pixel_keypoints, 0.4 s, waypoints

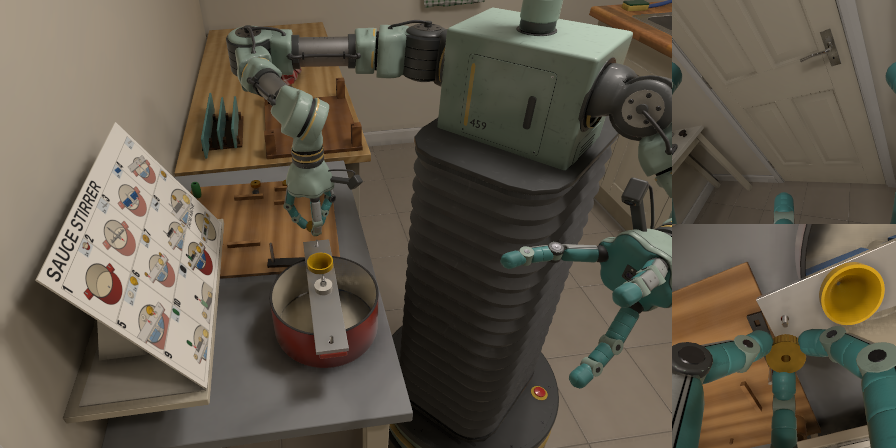R -46 -1 1008, 4 78 62, -72 45 -53, 22, tips 0 -18 147, 17 10 146, -17 10 146. L 242 90 510, -88 37 -30, -47 -59 65, 142, tips 0 82 147, 71 -41 147, -71 -41 147. Base. Camera 788, -3 -78 -62

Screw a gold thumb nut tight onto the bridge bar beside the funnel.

R476431506484499502474508509t500512494i485490492m515492492 L809560500675553500798719500 B500500500
